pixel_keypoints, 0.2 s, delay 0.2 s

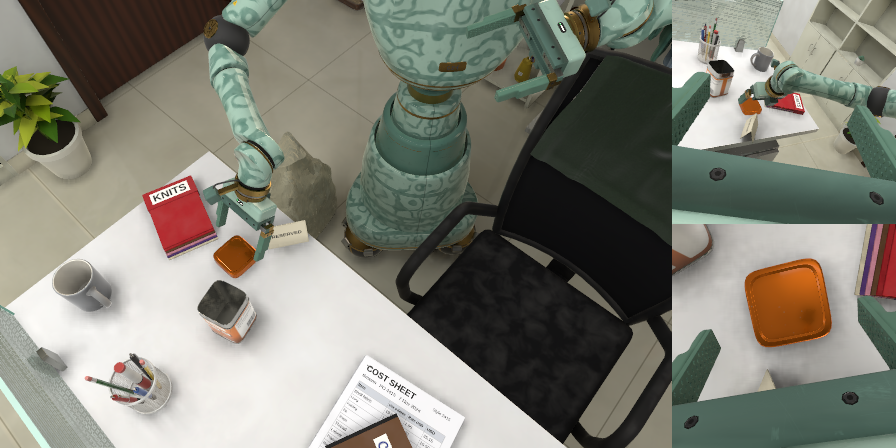R -201 28 1040, -29 74 61, -73 -58 36, 110. L 231 -246 751, -95 31 5, -28 -91 32, 110. Camera 977, -2 -50 -87

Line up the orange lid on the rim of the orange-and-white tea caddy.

R415455507 L727220502635209502667310502
